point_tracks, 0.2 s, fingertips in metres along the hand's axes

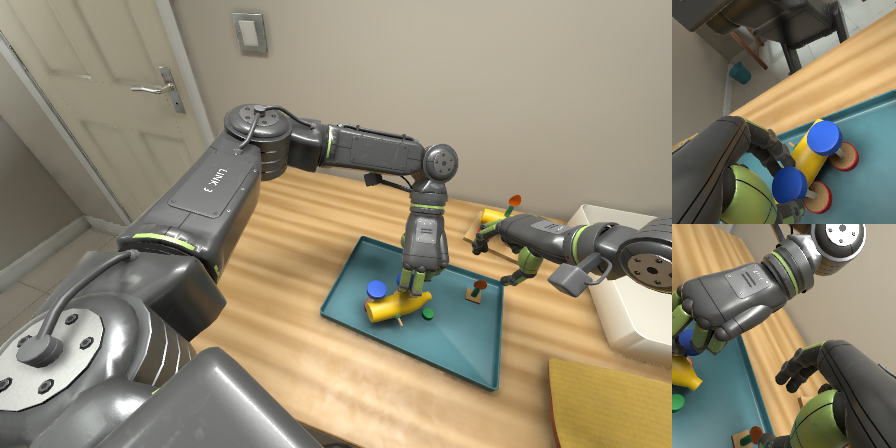R 278 69 496, -6 59 81, -37 -76 53, 50, tips 15 14 124, 24 79 125, 6 79 126, -10 40 66, -22 39 60. L 138 107 554, 0 72 70, 14 -69 71, 29, tips 14 -24 124, 23 -68 125, 4 -69 125, -10 -43 56, -22 -42 51. Base. Camera 1349, 0 -72 -70
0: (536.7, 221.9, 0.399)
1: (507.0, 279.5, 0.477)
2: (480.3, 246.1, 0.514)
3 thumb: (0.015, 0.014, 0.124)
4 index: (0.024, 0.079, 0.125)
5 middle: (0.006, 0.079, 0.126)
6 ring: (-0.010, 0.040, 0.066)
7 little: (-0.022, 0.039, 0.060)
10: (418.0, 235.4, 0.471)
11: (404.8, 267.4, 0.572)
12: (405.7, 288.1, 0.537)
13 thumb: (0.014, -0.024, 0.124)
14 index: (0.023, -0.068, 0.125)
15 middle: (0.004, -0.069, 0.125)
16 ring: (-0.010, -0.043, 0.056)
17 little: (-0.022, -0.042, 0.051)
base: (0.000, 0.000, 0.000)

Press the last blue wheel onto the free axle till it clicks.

0: (536.8, 221.9, 0.399)
1: (507.0, 279.5, 0.477)
2: (480.4, 246.3, 0.514)
3 thumb: (0.015, 0.015, 0.124)
7 little: (-0.021, 0.039, 0.060)
10: (418.1, 236.1, 0.472)
11: (405.1, 270.8, 0.568)
12: (405.7, 285.3, 0.543)
13 thumb: (0.018, -0.063, 0.107)
14 index: (0.021, -0.047, 0.118)
15 middle: (0.005, -0.049, 0.117)
17 little: (-0.021, -0.042, 0.051)
